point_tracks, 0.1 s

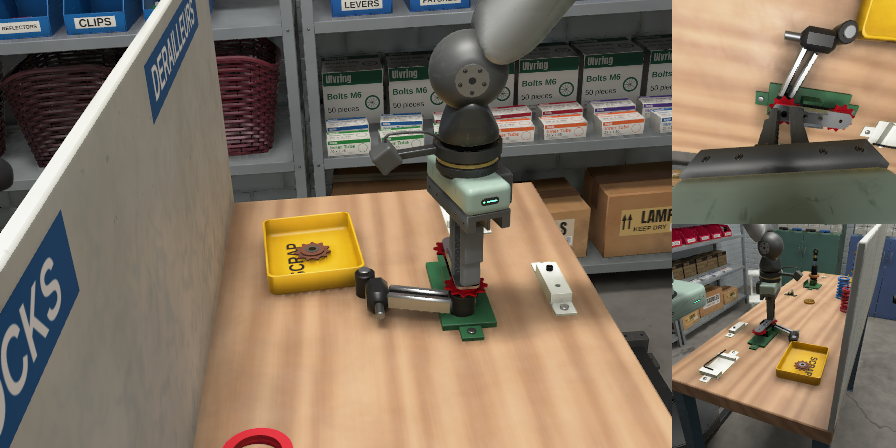R 141 49 915, 6 89 45, -27 -42 87, 13. Camera 529, -6 -89 -46
0: (466.1, 166.5, 0.861)
1: (470.9, 275.1, 0.900)
2: (458.5, 260.8, 0.929)

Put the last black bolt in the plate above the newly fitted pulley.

0: (466.2, 156.6, 0.856)
1: (471.1, 266.3, 0.896)
2: (458.6, 252.1, 0.924)
